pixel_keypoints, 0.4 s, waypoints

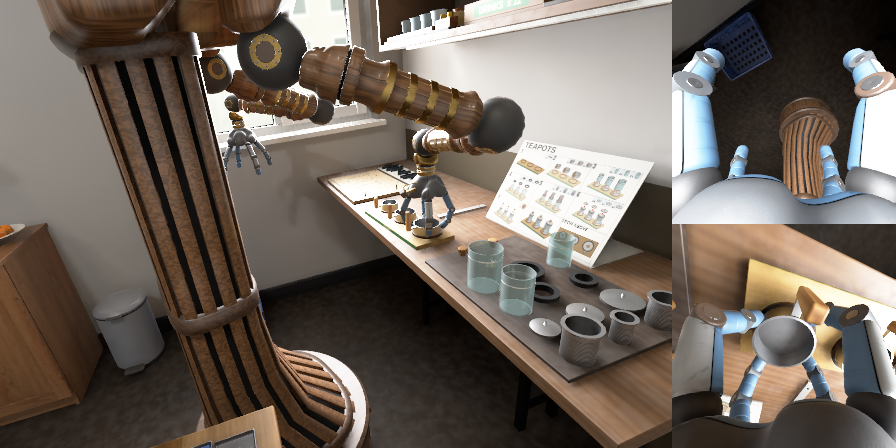R 313 1 1234, 11 91 39, 13 -40 90, 83, tips 0 -52 178, 52 0 178, 0 51 178, -51 -1 178. L -401 -257 1633, 11 91 40, 80 -32 50, 195, tips 0 110 179, 110 0 179, 0 -110 179, -110 0 179. Base. Camera 570, -12 -91 -39

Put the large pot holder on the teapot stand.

R589452502591508510588494493t500507498i489500497m500489497r511500497 L406375500 B500500500
